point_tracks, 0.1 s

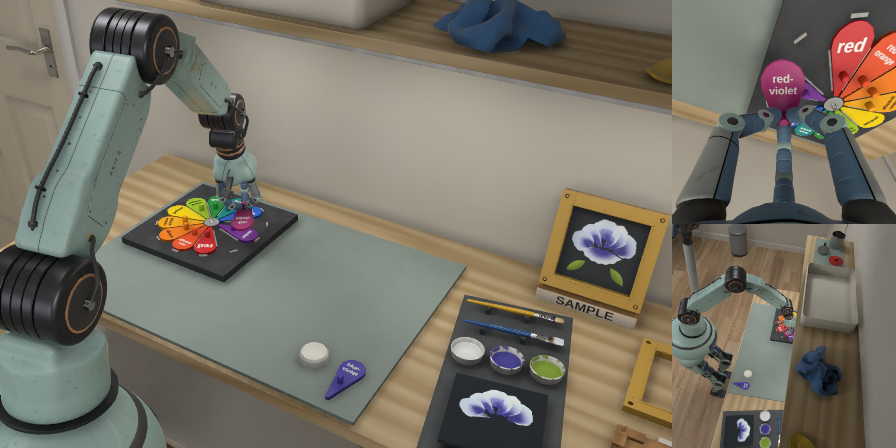R -203 -46 1545, 7 69 72, -83 -36 43, 7, tips 0 -12 145, 10 6 145, -10 6 145. Base. Camera 912, 1 -84 -54
0: (233.0, 160.9, 1.459)
1: (247.5, 204.1, 1.539)
2: (237.9, 199.8, 1.551)
3: (0.000, -0.012, 0.145)
4: (0.010, 0.006, 0.145)
5: (-0.010, 0.006, 0.145)
base: (0.000, 0.000, 0.000)

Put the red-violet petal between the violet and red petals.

0: (225.9, 159.8, 1.473)
1: (236.9, 206.8, 1.543)
2: (228.5, 205.5, 1.548)
3: (0.000, -0.007, 0.143)
4: (0.001, 0.000, 0.140)
5: (-0.002, 0.002, 0.141)
